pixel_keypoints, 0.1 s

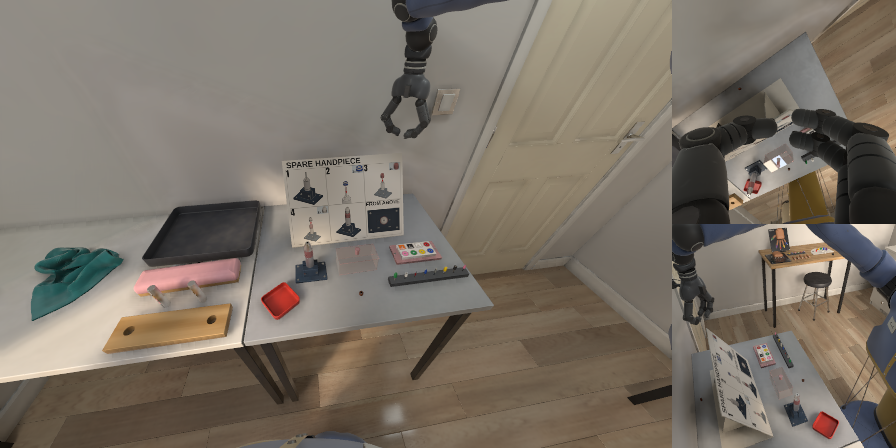R 224 -300 759, 1 76 65, 89 30 -36, 15, tips 0 -20 159, 15 18 160, -15 18 160. Base. Camera 598, 0 -75 -66

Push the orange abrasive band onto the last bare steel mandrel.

R578314508566370512575375505t500500500i500500500m500500500 B500500500
